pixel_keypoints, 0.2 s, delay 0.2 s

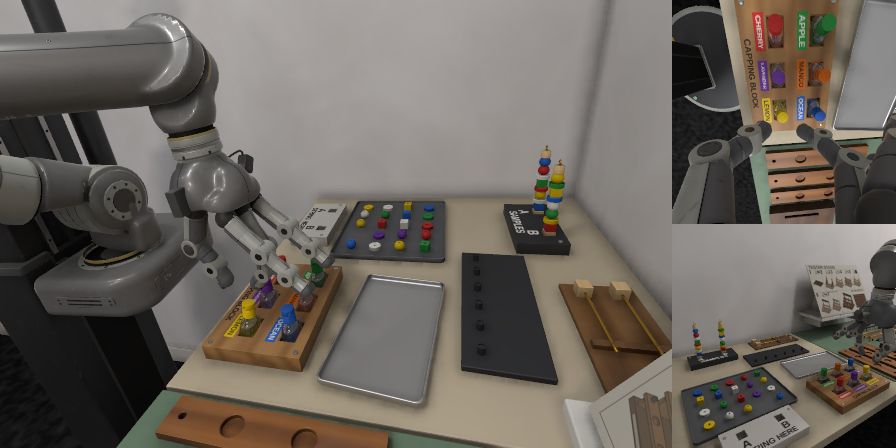R -138 73 516, 17 90 40, 92 0 -39, 32, tips 0 -29 176, 30 125 157, 0 27 178, -30 122 160. Base. Camera 391, -11 -90 -43

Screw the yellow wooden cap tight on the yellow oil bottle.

R377469505386584503419584507t500499501i500499500m500501500r500504496 B500500500
